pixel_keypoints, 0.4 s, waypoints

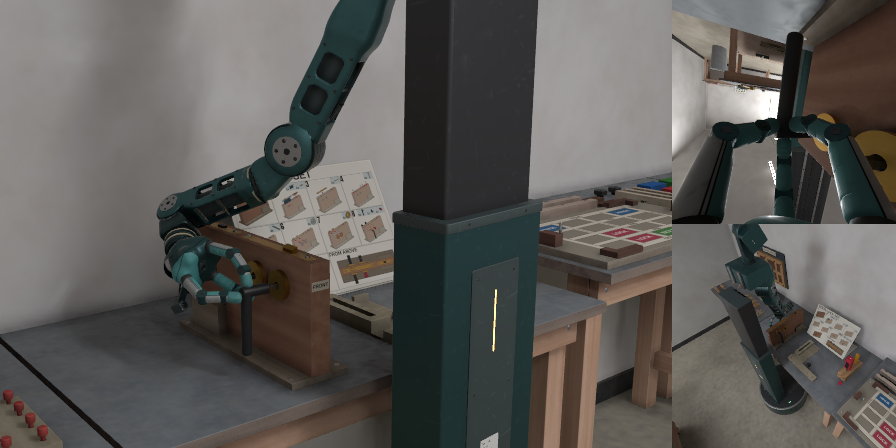R -156 113 1418, 77 41 -49, 63 -51 59, 15, tips 0 -15 150, 14 8 152, -14 8 150. Base. Camera 592, 0 -97 -23

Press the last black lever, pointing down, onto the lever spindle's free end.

R363551505404607504420587506t501520489i464482467m534489477
